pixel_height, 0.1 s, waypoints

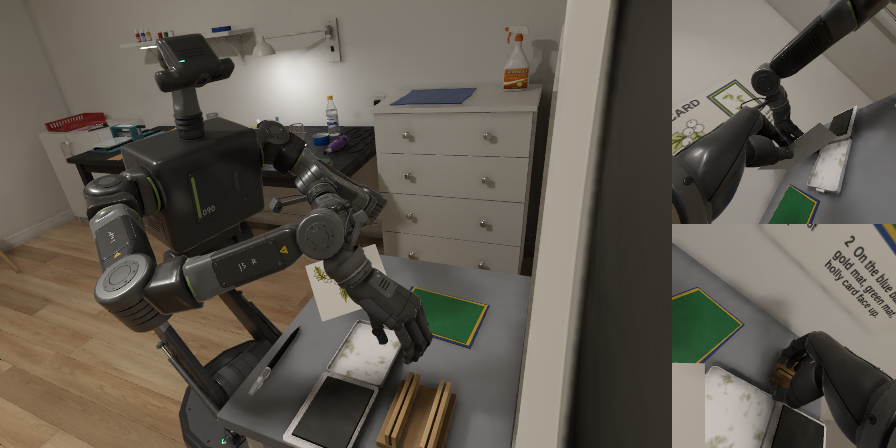R 44 482 511, 0 100 2, 89 1 -45, 36, tips 15 21 125, 21 72 126, 4 72 125, -13 72 121, -27 75 109. L -40 411 675, 29 74 -61, -5 64 76, 0, tips 15 -42 126, 16 -55 126, 6 -44 70, -10 -41 62, -21 -40 56. Base. Camera 562, -5 45 89, 99 12 0

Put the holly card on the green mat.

R397340081500500500499l500499500 L347255149501512496500t500492498i501509498m500500501r500500500l500500500 B500500500
